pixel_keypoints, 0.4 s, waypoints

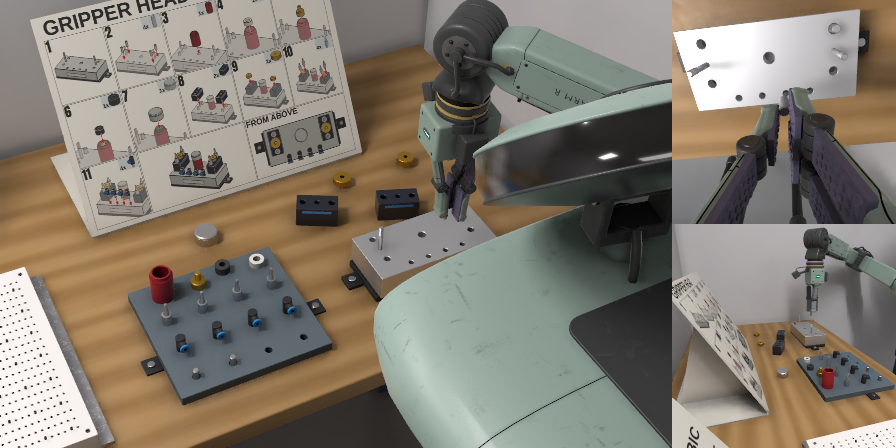R 143 -28 1419, -3 74 68, 93 -22 28, 7. Base. Camera 1070, 3 -73 -68

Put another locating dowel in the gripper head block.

R649365533631473533645471530 B500500500
